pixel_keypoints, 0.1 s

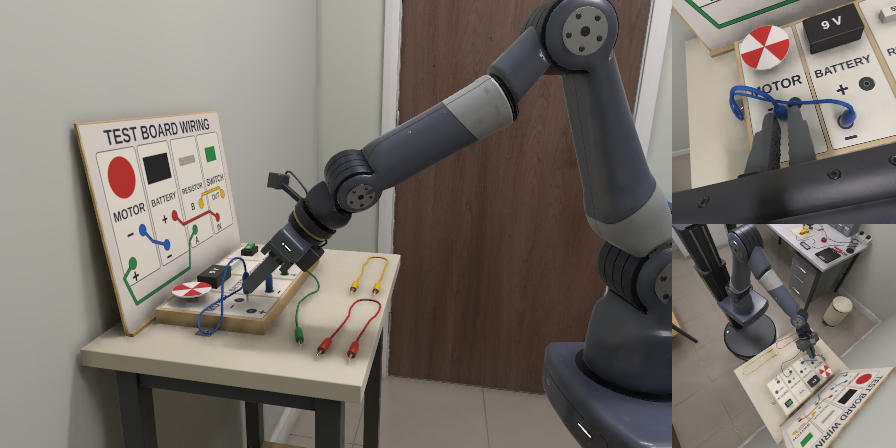R -126 88 771, -67 66 33, 22 -25 94, 10. Base. Camera 349, 1 -97 -26

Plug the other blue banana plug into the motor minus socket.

R467507502414587509419579496 B500500500
